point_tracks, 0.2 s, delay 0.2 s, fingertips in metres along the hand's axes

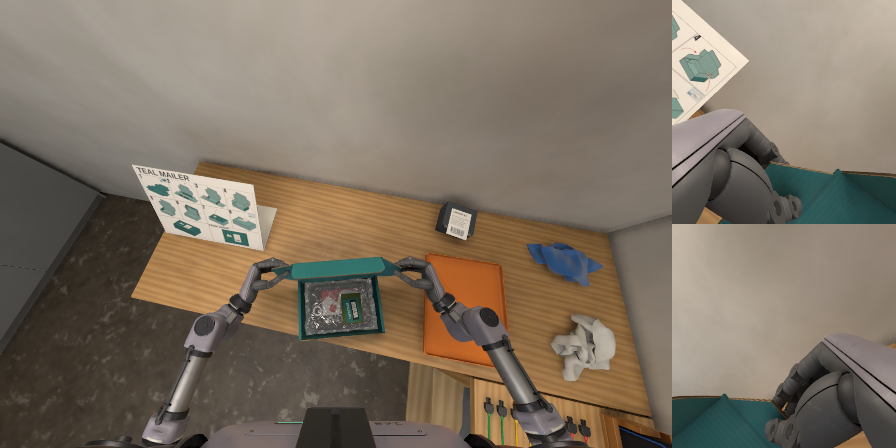R 186 132 668, -94 -20 26, 28 -92 29, 6, tips 16 34 124, 21 56 125, 5 54 124, -11 49 122, -29 50 110. L -153 134 669, 94 -21 27, 29 91 -29, 4, tips 15 -34 124, 21 -53 125, 5 -53 124, -11 -50 122, -29 -51 109. Base. Head 0 69. Camera 1685, 0 -36 -93
0: (440.4, 277.9, 0.637)
1: (396.6, 271.5, 0.665)
2: (398.3, 263.1, 0.672)
3 thumb: (0.016, 0.034, 0.124)
4 index: (0.021, 0.056, 0.125)
5 middle: (0.005, 0.054, 0.124)
6 ring: (-0.011, 0.049, 0.122)
7 little: (-0.029, 0.050, 0.110)
10: (241.4, 279.1, 0.637)
11: (284.6, 271.8, 0.666)
12: (282.8, 264.1, 0.672)
13 thumb: (0.015, -0.034, 0.124)
14 index: (0.021, -0.053, 0.125)
15 middle: (0.005, -0.053, 0.124)
16 ring: (-0.011, -0.050, 0.122)
17 little: (-0.029, -0.051, 0.109)
base: (0.000, 0.000, 0.000)
head: (0.000, 1.200)

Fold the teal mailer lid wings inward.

0: (446.7, 271.2, 0.646)
1: (403.3, 272.9, 0.664)
2: (403.8, 260.1, 0.675)
3 thumb: (0.015, 0.029, 0.124)
4 index: (0.022, 0.063, 0.125)
5 middle: (0.005, 0.062, 0.125)
6 ring: (-0.012, 0.062, 0.121)
7 little: (-0.031, 0.061, 0.110)
10: (234.3, 272.3, 0.644)
11: (277.7, 274.4, 0.663)
12: (276.8, 260.2, 0.676)
13 thumb: (0.015, -0.025, 0.124)
14 index: (0.022, -0.064, 0.125)
15 middle: (0.005, -0.063, 0.125)
16 ring: (-0.012, -0.064, 0.122)
17 little: (-0.031, -0.062, 0.109)
head: (-0.001, 1.200)
